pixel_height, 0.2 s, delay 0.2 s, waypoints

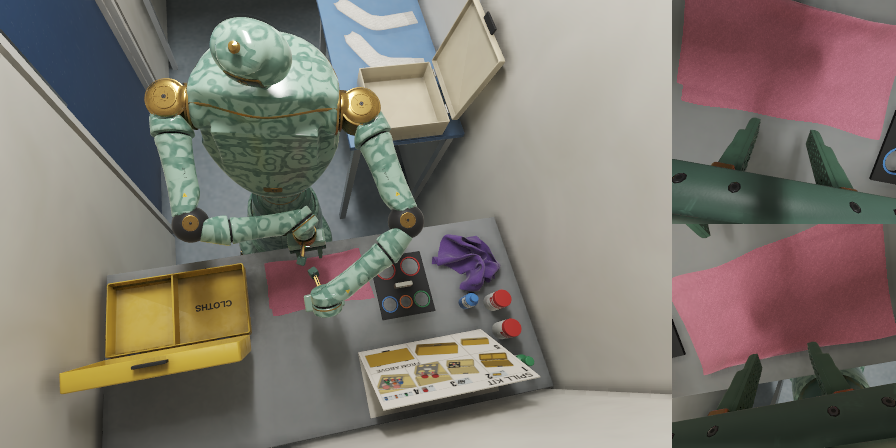R 0 1212 368, 12 98 -17, -98 10 -16, 54. L 41 1212 222, -2 98 17, 98 -1 18, 54. Base. Camera 1304, 6 93 37, 100 -7 0

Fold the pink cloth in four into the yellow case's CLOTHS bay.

R312250095499497510500 L321300092 B500500500
